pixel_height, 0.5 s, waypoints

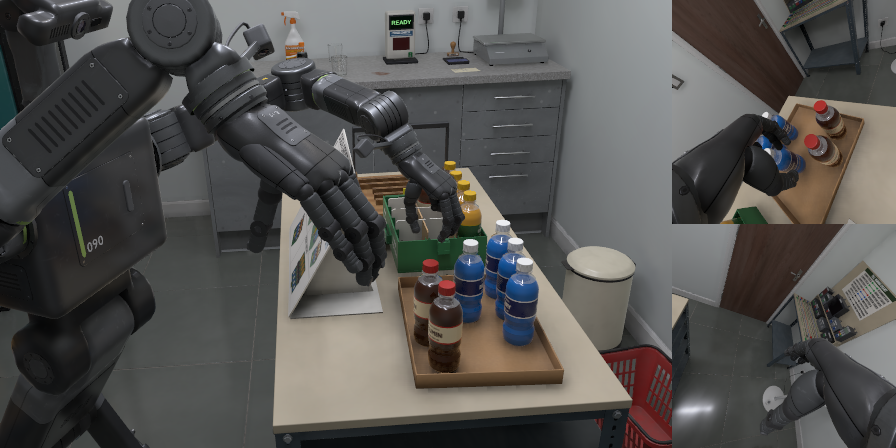R -31 273 522, 0 100 0, 92 0 -38, 96, tips 15 -12 123, 21 106 124, 4 106 125, -13 107 122, -28 104 102. L 150 516 1052, 0 100 1, -84 -1 54, 39, tips 15 -20 124, 24 -74 125, 6 -74 125, -10 -40 66, -21 -39 60. Base. Camera 731, -2 43 90, 100 4 0

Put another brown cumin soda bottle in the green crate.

R312249459500500500500 L429250195500501500501t500500500i500500500m500500500r500500499l500500500 B500500500
